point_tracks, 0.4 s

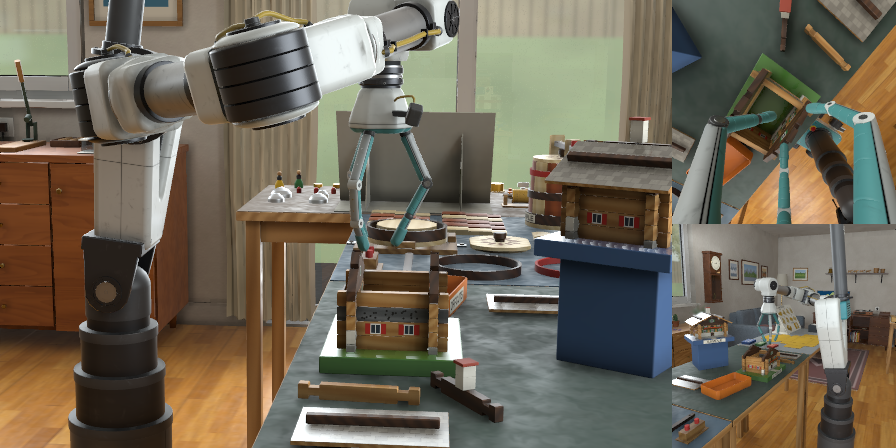R 60 19 1446, 0 99 15, -100 0 1, 60, tips 0 -20 200, 39 22 199, -39 23 199. Base. Camera 425, 1 -99 -16
0: (379.7, 148.5, 1.429)
1: (409.0, 236.5, 1.446)
2: (349.9, 236.7, 1.447)
3: (0.000, -0.020, 0.200)
4: (0.039, 0.022, 0.199)
5: (-0.039, 0.023, 0.199)
base: (0.000, 0.000, 0.000)

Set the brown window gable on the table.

0: (359.6, 151.6, 1.474)
1: (387.5, 237.4, 1.489)
2: (330.7, 236.3, 1.496)
3: (0.000, -0.020, 0.199)
5: (-0.038, 0.023, 0.199)
